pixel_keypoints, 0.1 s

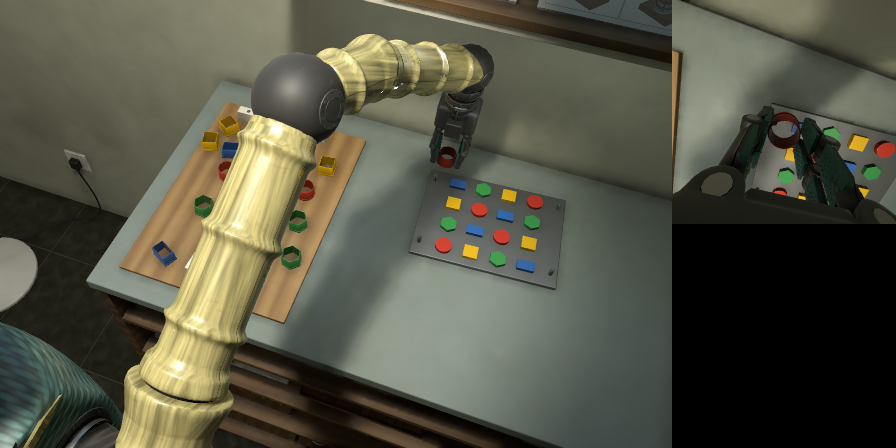R 239 -153 1324, -2 56 83, 95 27 -16, 38. Base. Camera 1091, 1 -57 -82

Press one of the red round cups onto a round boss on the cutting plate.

R647342492623396492647406493 B500500500
